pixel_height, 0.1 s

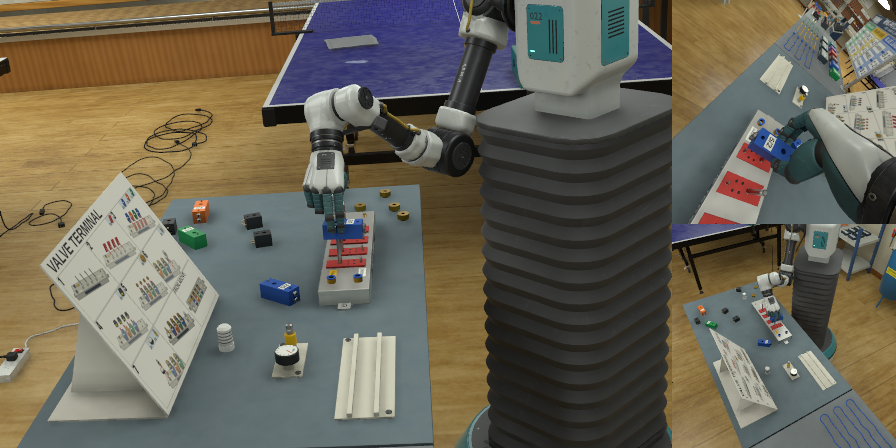R -56 675 1737, 0 100 -1, -10 -1 -99, 24, tips 16 27 124, 23 66 126, 7 66 125, -10 43 56, -22 41 51. Base. Camera 795, -3 36 93, 100 9 0

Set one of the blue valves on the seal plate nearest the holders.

R337224116500500500485t504535485i498482494m498483493r500499500l501499501
